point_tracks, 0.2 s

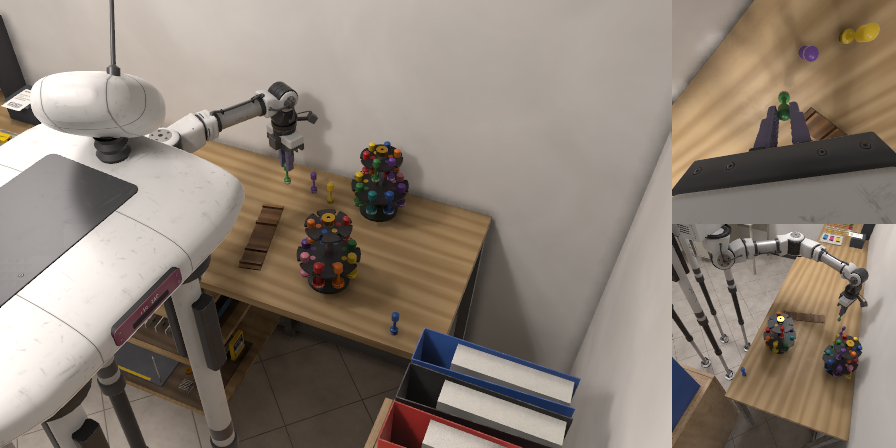R -140 -170 1887, 0 73 68, 64 52 -56, 17. Base. Camera 1256, 0 -73 -68
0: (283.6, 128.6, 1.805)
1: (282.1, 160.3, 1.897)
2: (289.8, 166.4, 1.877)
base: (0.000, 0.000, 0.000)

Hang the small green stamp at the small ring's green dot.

0: (293.1, 132.4, 1.751)
1: (291.6, 165.8, 1.840)
2: (298.5, 170.3, 1.825)
